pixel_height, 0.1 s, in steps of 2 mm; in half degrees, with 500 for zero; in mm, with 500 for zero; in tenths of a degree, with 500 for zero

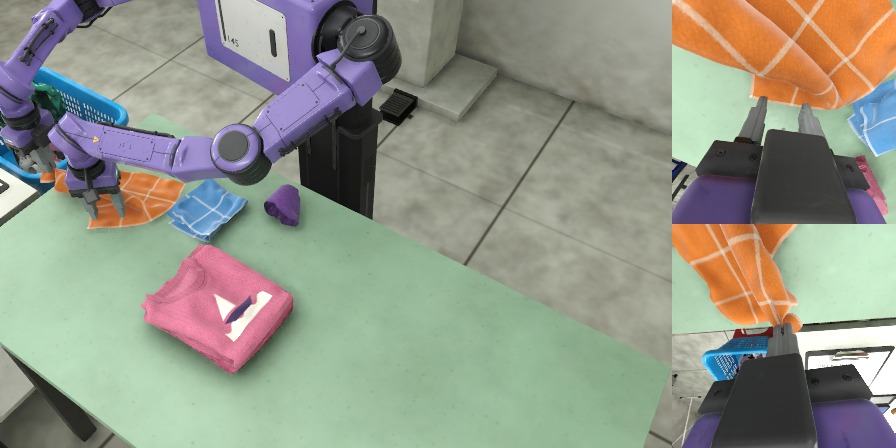R -631 938 972, 0 100 0, -47 0 -88, 2. L -493 990 885, 1 100 0, 99 -1 14, 46. Base. Camera 1835, 0 76 65, 100 0 0

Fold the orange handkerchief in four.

R046164448500500500498 L108211416500503500500 B500500500
